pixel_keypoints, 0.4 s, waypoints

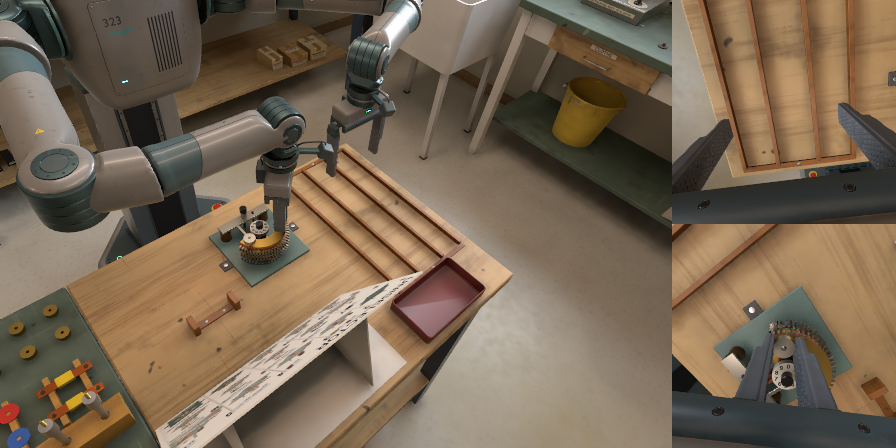R -119 -8 969, -9 65 76, -3 76 -65, 23. L 40 -157 1077, -8 65 76, -74 46 -48, 128. Base. Camera 821, 9 -65 -76

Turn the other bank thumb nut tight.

R444434499445479503443508495 L522340500 B500500500
